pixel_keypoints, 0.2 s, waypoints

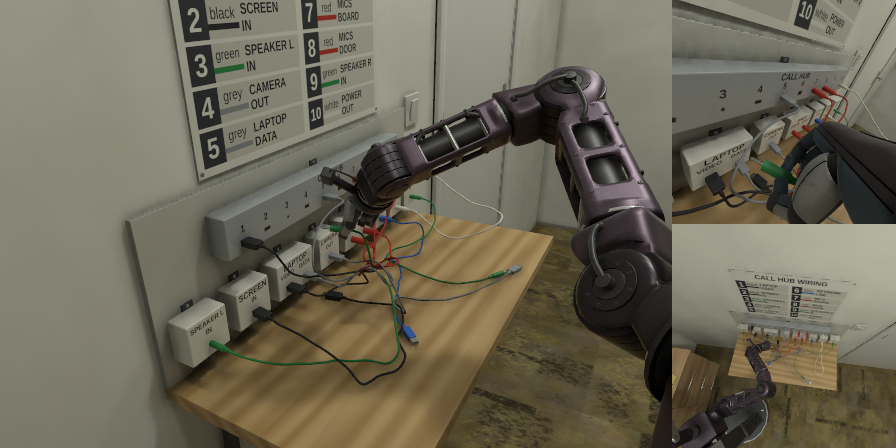R 11 19 888, -36 81 46, 13 -45 88, 0, tips 15 30 89, 16 47 91, 5 37 53, -9 36 47, -18 35 43. Base. Camera 1422, -5 -92 -40

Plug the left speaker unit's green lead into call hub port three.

R526422495500512500503504500t503521486i505481485m500500501r500500500l501499501 B500500500
